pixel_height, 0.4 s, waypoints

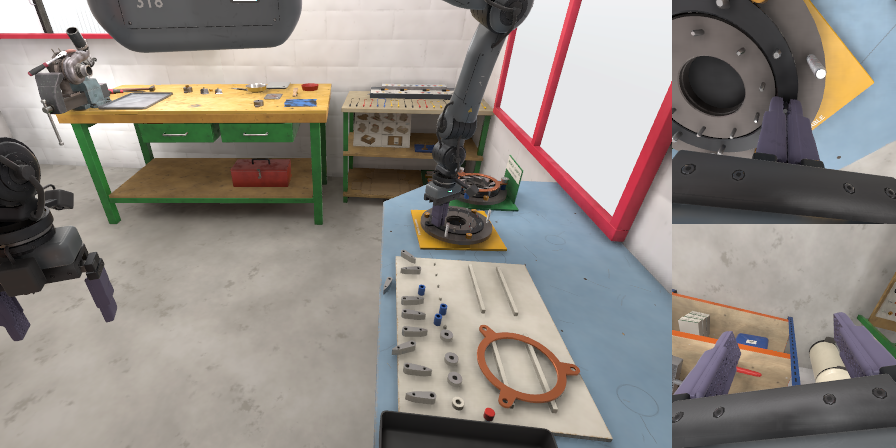R -362 354 352, 0 100 0, 95 0 30, 94. L 299 561 942, 0 100 0, -87 0 -50, 6. Base. Camera 613, -1 52 86, 100 1 0

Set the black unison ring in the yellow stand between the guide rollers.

R064316259 L437220050500500499495 B500500500
